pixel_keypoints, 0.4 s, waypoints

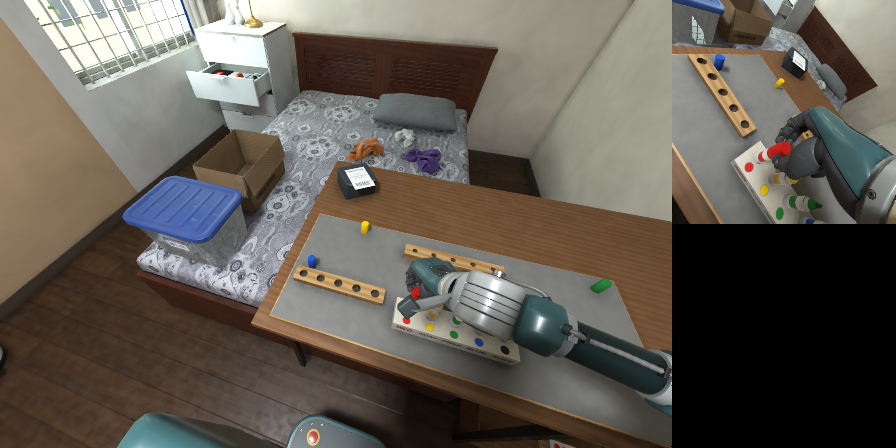R 178 152 560, 0 63 77, -14 -77 63, 15, tips 15 30 124, 23 60 125, 6 60 125, -10 43 56, -22 42 51. Base. Camera 1447, 0 -66 -75

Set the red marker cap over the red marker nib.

R595561502583615498576589505t500498500i500502500m500503500r500500500l500500500 B500500500
